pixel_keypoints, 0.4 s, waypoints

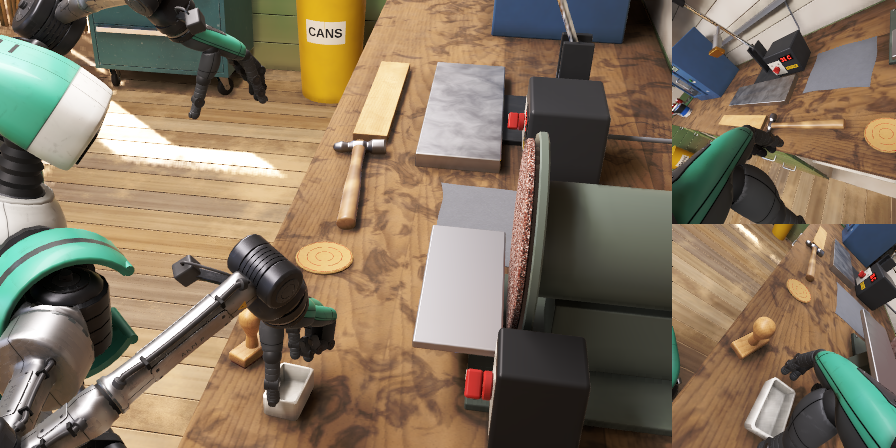R -59 183 1063, -2 91 41, 30 -39 87, 85, tips 15 -3 125, 24 97 125, 6 98 125, -10 40 66, -21 39 59. L -169 -190 1348, -1 86 51, -82 29 -49, 96, tips 15 12 123, 21 -106 124, 4 -106 125, -13 -107 122, -28 -104 102. Camera 747, 1 -86 -51

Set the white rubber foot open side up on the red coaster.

R452617510440771517465713502t500509500i500489500m500489500r500500500l500500500 L388208500
